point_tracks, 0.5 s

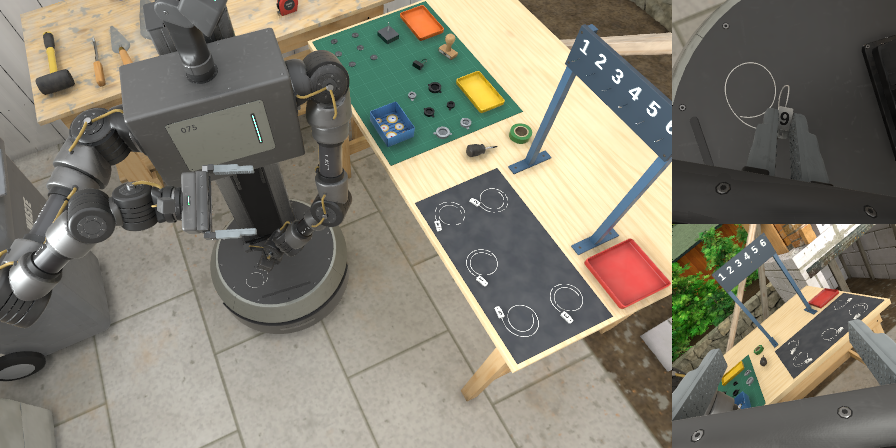R -166 -45 912, 100 -5 8, 7 99 -15, 110. L -271 144 1763, -38 37 85, 23 -85 47, 12. Camera 1916, -7 -49 -87
0: (183.4, 202.7, 0.902)
1: (246.3, 166.4, 0.922)
2: (249.0, 233.2, 0.902)
10: (269.8, 251.8, 1.660)
11: (262.6, 258.3, 1.770)
12: (260.0, 266.0, 1.755)

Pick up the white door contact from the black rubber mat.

0: (191.3, 214.3, 0.940)
1: (251.6, 179.2, 0.959)
2: (254.2, 243.6, 0.940)
10: (272.1, 257.2, 1.698)
11: (264.5, 264.6, 1.805)
12: (262.9, 269.4, 1.795)
